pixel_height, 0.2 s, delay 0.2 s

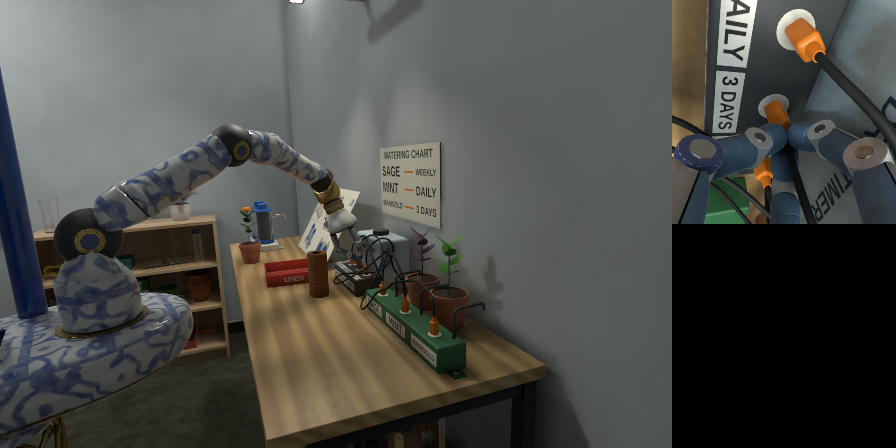R 47 291 1100, 37 92 -8, 93 -37 3, 2, tips 0 -7 145, 8 7 148, -8 6 147. Base. Camera 384, -1 17 99, 100 5 0

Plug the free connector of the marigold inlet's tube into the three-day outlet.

R357255090500500501498t500505498i490492495m510494495 B500500500
